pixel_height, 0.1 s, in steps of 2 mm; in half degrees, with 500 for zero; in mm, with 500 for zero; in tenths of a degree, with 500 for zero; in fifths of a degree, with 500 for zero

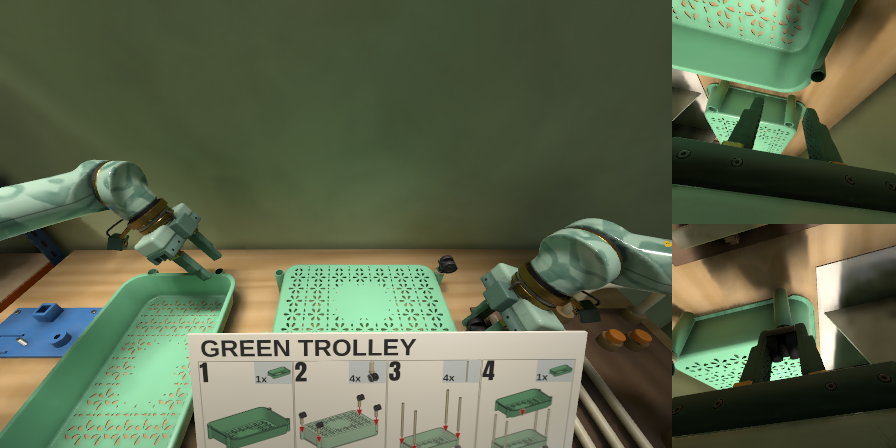R 246 425 238, -37 93 1, -1 0 -100, 26. L -261 385 362, 47 88 0, 0 0 100, 45. Base. Head 0 38. Camera 1319, 0 61 79, 100 0 0

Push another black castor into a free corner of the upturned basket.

R471333442499500500474 L209263467500500500500 B500500500
